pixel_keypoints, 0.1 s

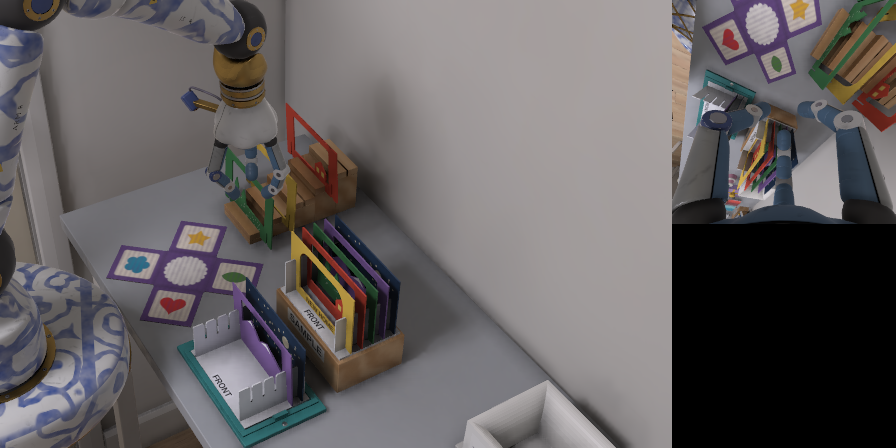R -122 -58 1479, 1 75 66, 85 -35 39, 36, tips 0 -26 147, 23 13 147, -22 13 146. Base. Camera 1888, 4 -76 -65

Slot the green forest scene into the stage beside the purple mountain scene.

R407308533397417532429401531t500500500i500500500m500500500 B500500500
